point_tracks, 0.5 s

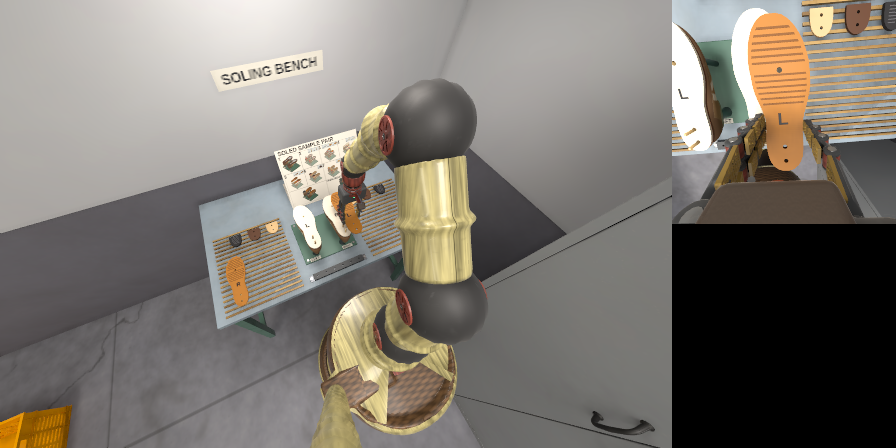R 59 -36 922, 1 52 85, 93 -32 19, 58. Base. Camera 957, 0 -53 -85
0: (350.7, 195.9, 0.820)
1: (340.6, 217.2, 0.915)
2: (357.8, 211.2, 0.929)
base: (0.000, 0.000, 0.000)

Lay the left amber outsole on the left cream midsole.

0: (320.1, 196.9, 0.772)
1: (313.1, 219.1, 0.867)
2: (330.5, 213.3, 0.881)
